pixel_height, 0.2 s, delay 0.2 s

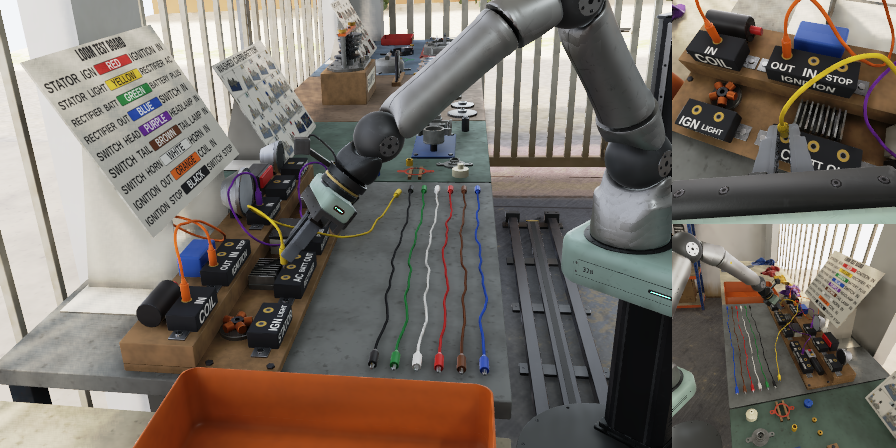R -97 443 964, -66 74 -14, -20 0 98, 10. Base. Camera 527, -2 39 92, 100 5 0

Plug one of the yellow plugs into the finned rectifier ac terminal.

R289258069500500501490 B500500500
